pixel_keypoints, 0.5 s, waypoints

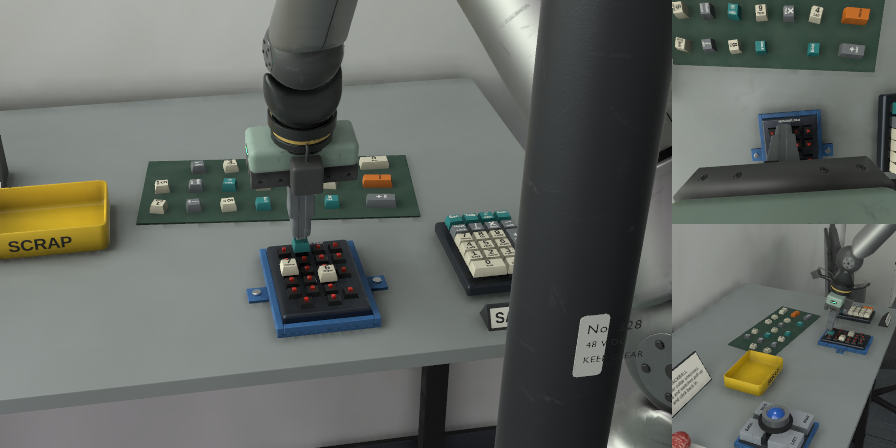R -39 -1 1156, -3 75 67, 98 -9 16, 0. Camera 647, 0 -86 -51

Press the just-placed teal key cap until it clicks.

R465378504455509504473506504
